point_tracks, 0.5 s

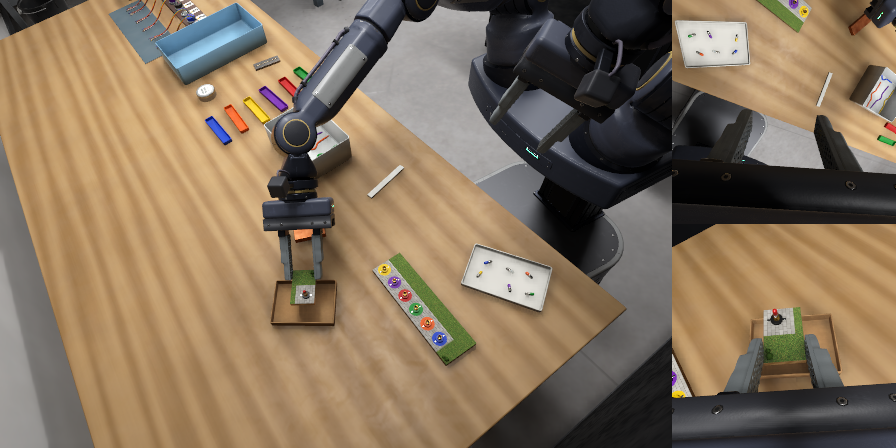R -54 80 710, 6 99 10, -99 5 14, 39. L 238 -123 542, -20 43 88, -84 -54 7, 59. Camera 691, -13 -54 -83
0: (297.2, 198.9, 0.699)
1: (319.8, 270.2, 0.706)
2: (285.3, 271.4, 0.714)
10: (590.8, 52.6, 0.437)
11: (495.1, 110.4, 0.545)
12: (549.5, 142.9, 0.539)

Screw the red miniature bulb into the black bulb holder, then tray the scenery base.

0: (296.3, 208.6, 0.710)
1: (313.9, 279.3, 0.718)
2: (285.5, 279.4, 0.725)
10: (592.0, 51.3, 0.436)
11: (496.3, 109.5, 0.545)
12: (550.8, 142.0, 0.538)
